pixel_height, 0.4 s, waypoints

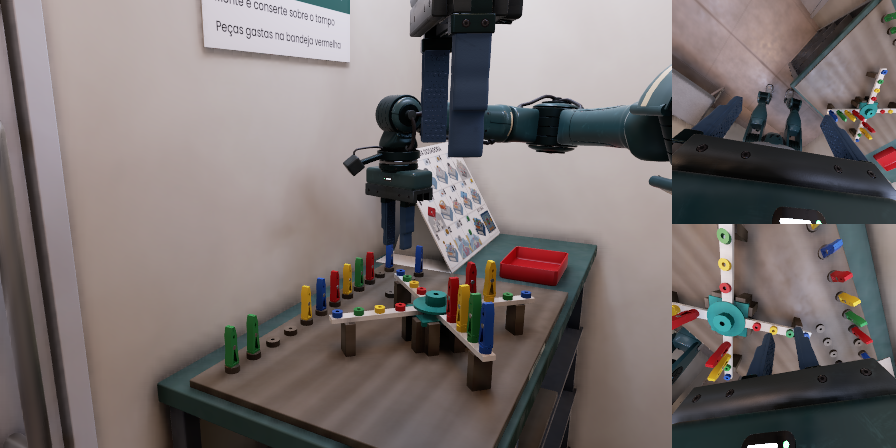R 102 233 870, 0 100 0, -63 0 77, 28. L 82 25 398, 0 100 0, 1 0 100, 110. Base. Camera 387, 0 23 97, 100 1 0

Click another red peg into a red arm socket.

R334257103500461501500 L446131362
